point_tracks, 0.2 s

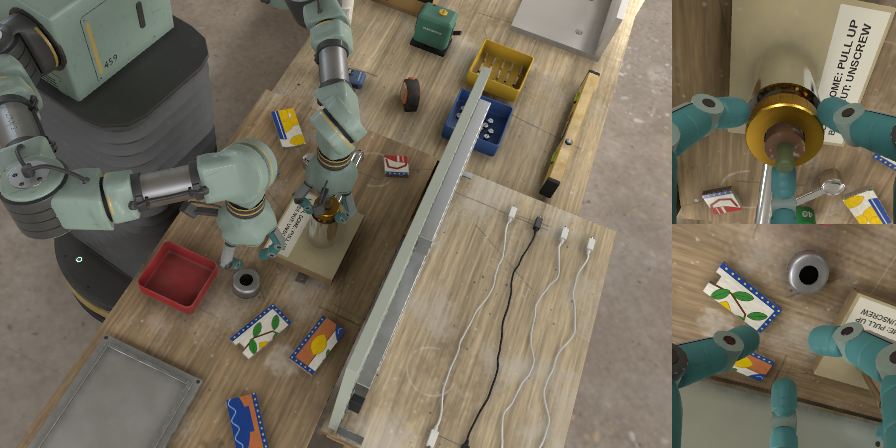R -151 47 1126, -9 52 85, 56 -68 47, 36, tips 0 -26 147, 23 13 146, -23 13 146. L -17 -36 1262, -9 52 85, -96 18 -21, 49, tips 0 32 146, 28 -17 146, -28 -17 146. Base. Camera 1201, 9 -52 -85
0: (245.1, 213.2, 1.023)
1: (236.4, 262.0, 1.112)
2: (257.0, 238.9, 1.139)
3: (0.000, -0.026, 0.147)
4: (0.023, 0.013, 0.146)
5: (-0.023, 0.013, 0.146)
10: (331.3, 167.2, 1.161)
11: (308.5, 207.3, 1.255)
12: (343.2, 201.0, 1.270)
13: (0.000, 0.032, 0.146)
14: (0.028, -0.017, 0.146)
15: (-0.028, -0.017, 0.146)
base: (0.000, 0.000, 0.000)

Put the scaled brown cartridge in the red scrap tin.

0: (245.2, 213.2, 1.023)
1: (236.4, 262.1, 1.112)
2: (257.2, 238.8, 1.139)
3: (0.000, -0.027, 0.147)
4: (0.022, 0.013, 0.146)
5: (-0.023, 0.014, 0.146)
10: (331.5, 167.3, 1.160)
11: (309.2, 202.5, 1.261)
12: (343.0, 205.8, 1.264)
13: (0.000, 0.030, 0.146)
14: (0.026, -0.015, 0.146)
15: (-0.030, -0.017, 0.146)
